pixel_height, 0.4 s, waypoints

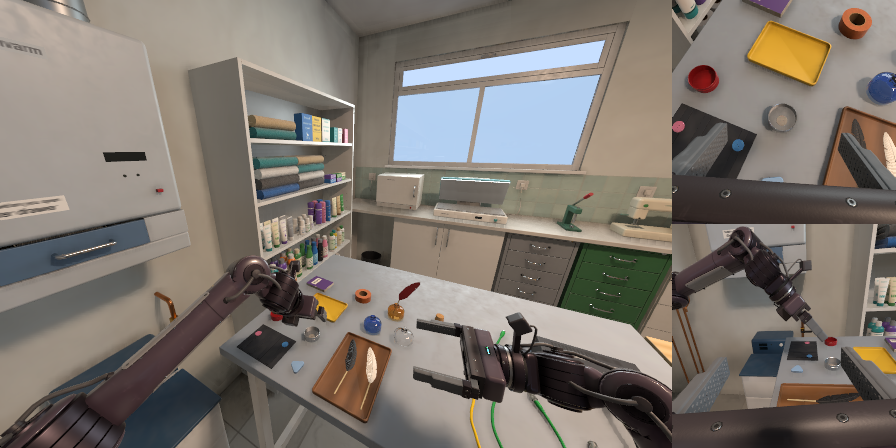R 166 363 337, -93 7 36, 36 -2 93, 110. L -93 448 527, 13 79 60, 98 0 -21, 110. Camera 588, 0 32 95, 100 0 0

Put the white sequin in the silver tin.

done
